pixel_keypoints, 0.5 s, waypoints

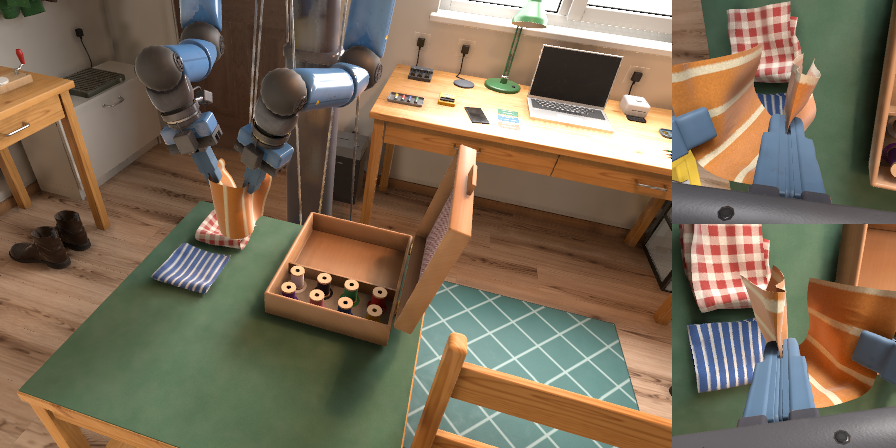R -249 -98 883, 26 77 58, 96 -18 -19, 2. L -168 -80 870, -37 62 69, 79 60 -11, 2. Base. Camera 1465, 8 -78 -62

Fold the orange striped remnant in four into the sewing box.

R365343528388423520398419514 L439366530424435525412424521 B500500500
